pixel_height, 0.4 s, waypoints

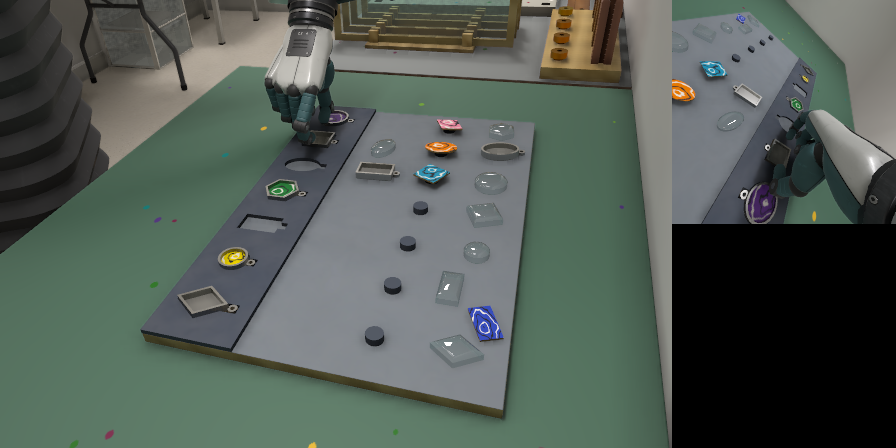R -54 355 698, 0 100 0, -31 0 -95, 26, tips 16 18 107, 17 74 108, 6 44 66, -10 42 58, -22 41 53. Base. Camera 380, -5 59 81, 100 8 0

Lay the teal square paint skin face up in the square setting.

R345154038500450500496t500502499i500498500m500500508r500498508l501499507 B500500500
